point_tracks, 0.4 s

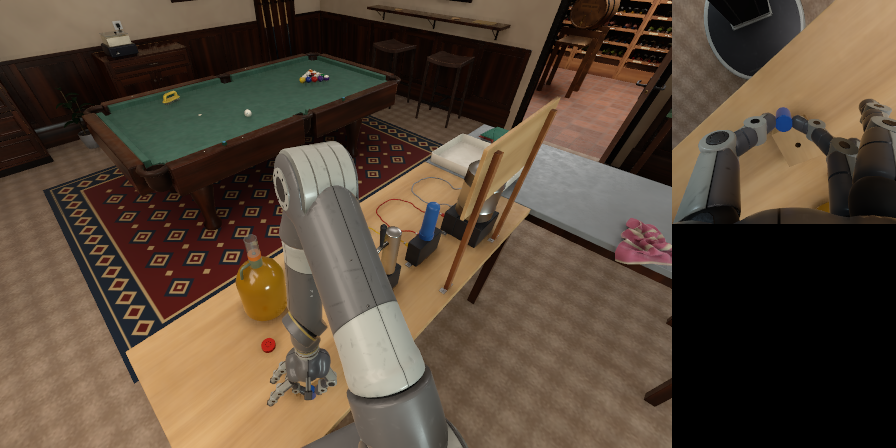R -70 454 875, 0 83 56, -100 2 -2, 19, tips 0 -23 175, 30 104 172, 0 20 178, -30 105 171. Base. Camera 1027, 0 -74 -67
0: (307.4, 362.4, 0.808)
1: (316.7, 387.5, 0.875)
2: (302.4, 388.0, 0.874)
3: (0.000, -0.023, 0.175)
4: (0.030, 0.104, 0.172)
5: (0.000, 0.020, 0.178)
6: (-0.030, 0.105, 0.171)
base: (0.000, 0.000, 0.000)

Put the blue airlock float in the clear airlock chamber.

0: (293.4, 325.6, 0.803)
1: (300.8, 354.2, 0.870)
2: (291.9, 354.1, 0.870)
3: (0.000, -0.012, 0.171)
4: (0.030, 0.100, 0.175)
5: (0.000, 0.004, 0.171)
6: (-0.030, 0.099, 0.175)
